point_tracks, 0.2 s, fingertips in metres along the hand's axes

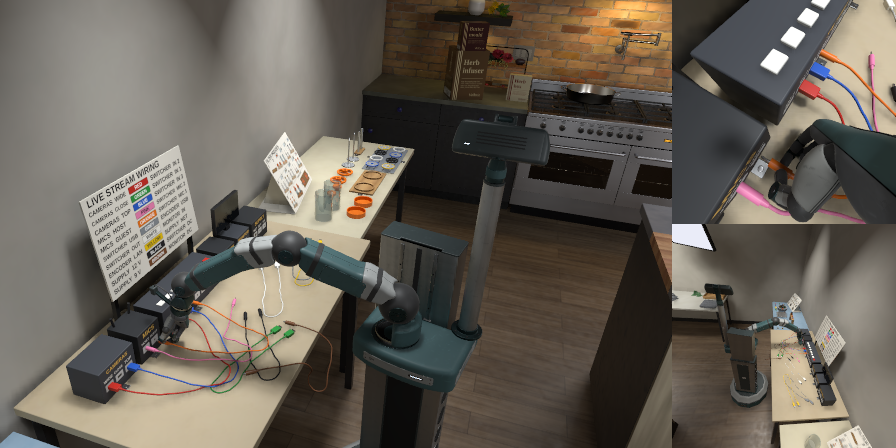R -534 378 1696, -49 87 -10, 23 23 95, 1, tips 18 35 106, 19 55 108, 7 45 62. Base. Camera 2043, 3 -88 -48
0: (183.3, 310.2, 1.707)
1: (161.7, 344.1, 1.686)
2: (165.2, 344.3, 1.705)
3 thumb: (0.018, 0.035, 0.106)
4 index: (0.019, 0.055, 0.108)
5 middle: (0.007, 0.045, 0.062)
base: (0.000, 0.000, 0.000)

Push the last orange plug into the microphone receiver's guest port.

0: (182.4, 309.9, 1.709)
1: (160.7, 343.8, 1.688)
2: (164.1, 343.9, 1.707)
3 thumb: (0.019, 0.040, 0.104)
4 index: (0.020, 0.049, 0.105)
